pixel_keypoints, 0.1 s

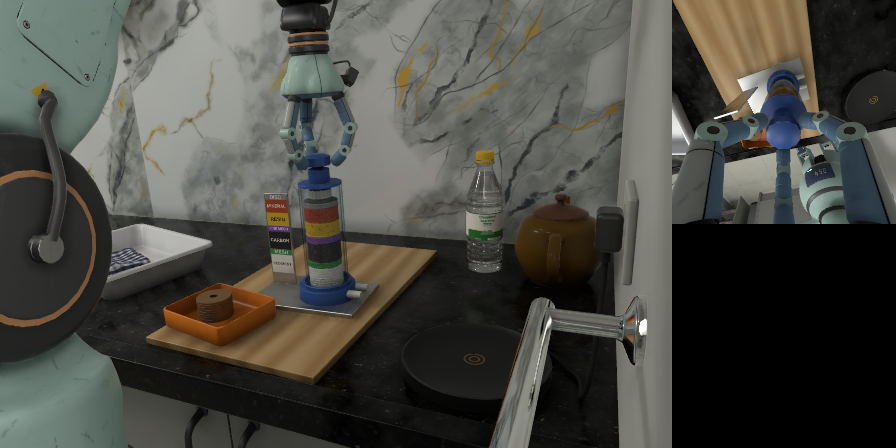R -28 -102 806, 7 96 26, 31 23 -92, 42, tips 0 -29 146, 25 14 147, -26 14 146. Base. Camera 369, -7 -96 -28

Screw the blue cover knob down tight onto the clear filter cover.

R474278500466398493497401507t500499500i502502500m499501500 B500500500
